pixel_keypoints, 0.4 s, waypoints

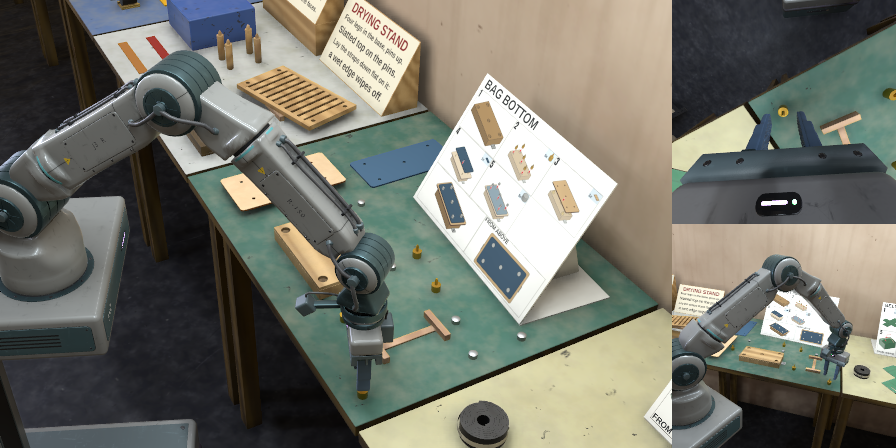R 41 234 1407, 0 80 60, -8 -60 79, 36. Base. Camera 1090, 0 -80 -60

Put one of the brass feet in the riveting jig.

R527662514527760516525726511 B500500500
